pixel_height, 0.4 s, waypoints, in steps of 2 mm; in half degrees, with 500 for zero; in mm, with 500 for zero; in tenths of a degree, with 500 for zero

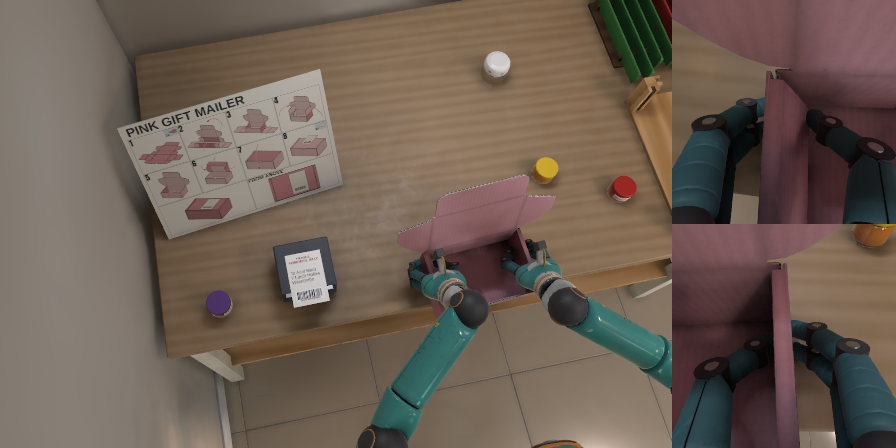R 400 1317 415, -15 70 70, 97 -3 24, 5, tips 0 -12 145, 12 10 147, -12 10 147. L 195 1317 375, -21 80 57, 96 7 26, 24, tips 0 28 145, 12 -13 146, -12 -12 147. Base. Camera 2146, 0 94 34, 100 0 0

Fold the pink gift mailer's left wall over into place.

R515250409504501500495t500510496i500492496m500493496 L424266414500501500476t500474491i500522491m500522490 B500500500
